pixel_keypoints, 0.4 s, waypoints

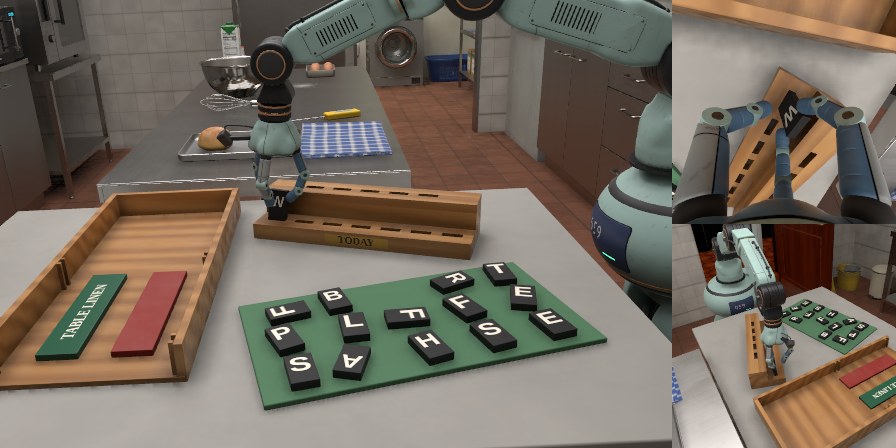R -114 -54 1213, -3 90 43, 33 -40 85, 36, tips 0 -24 145, 24 12 146, -25 12 146. Base. Camera 481, -4 -93 -37

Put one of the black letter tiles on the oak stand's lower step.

R427382486431476504440459491t500500500i494499498m505499498 B500500500
